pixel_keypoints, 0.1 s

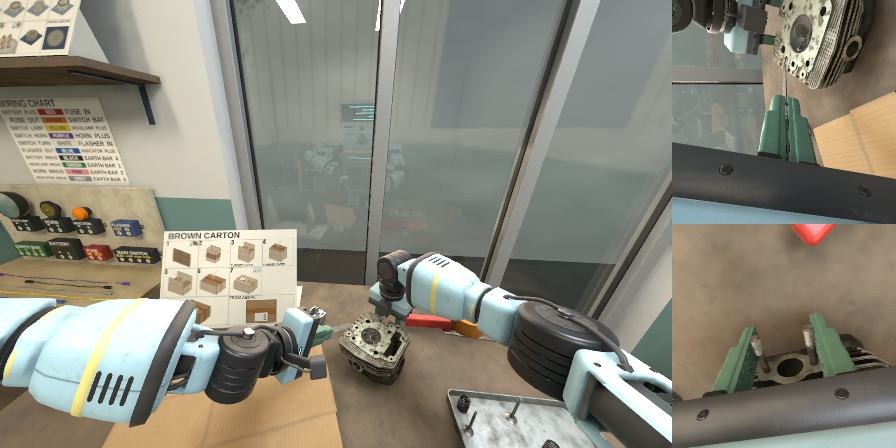R 148 298 651, -1 92 40, 76 27 -59, 47. L -22 232 479, 55 20 81, -31 95 -2, 1. Base. Head -7 23. Camera 568, 0 -92 -39

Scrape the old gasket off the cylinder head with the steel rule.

R554602500541643496558659505 L467659588501649569503640569 B500500500 E501500
